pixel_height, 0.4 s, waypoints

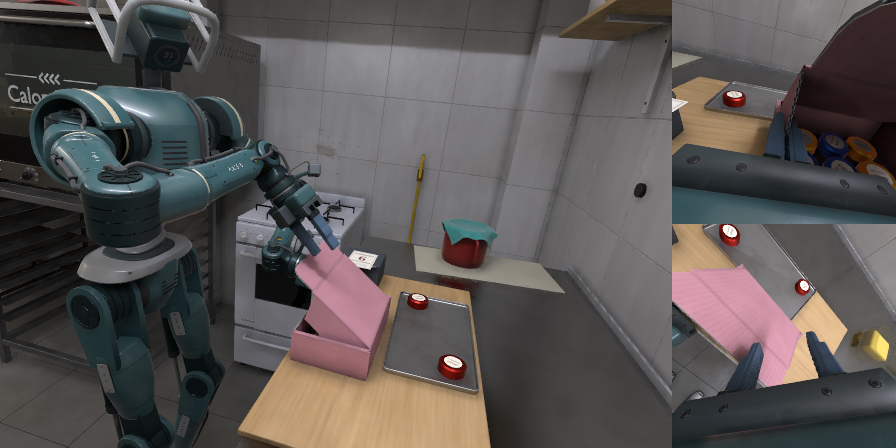R 1 284 731, 65 75 -8, 53 -53 -66, 56. L 74 430 880, 95 9 -30, -30 1 -95, 2. Base. Camera 529, 3 31 95, 100 -10 0

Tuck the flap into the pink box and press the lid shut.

R335236241467465530500 L347282096501499502501 B500500500
